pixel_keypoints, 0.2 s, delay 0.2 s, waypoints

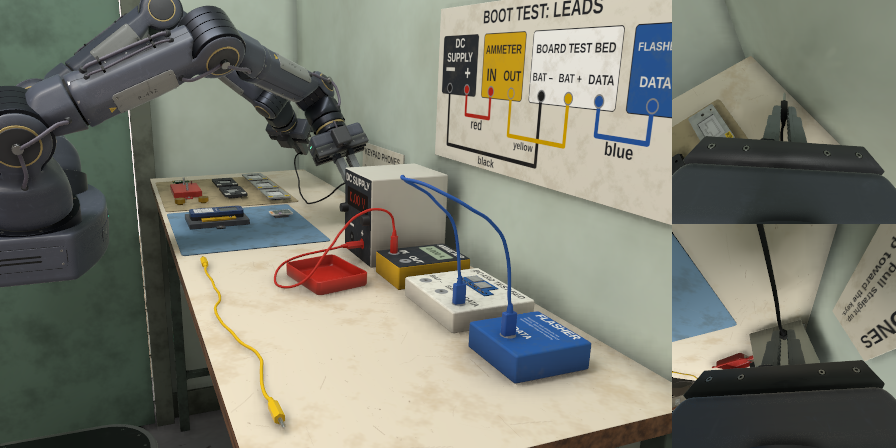R 43 -79 1238, 41 88 -24, 90 -33 30, 9. L -93 -203 1677, 29 43 86, 91 16 -38, 9. Base. Camera 341, 0 -97 -26

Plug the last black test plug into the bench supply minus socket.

R491334472511419492521412486 L443327482464367483457367481 B500501500
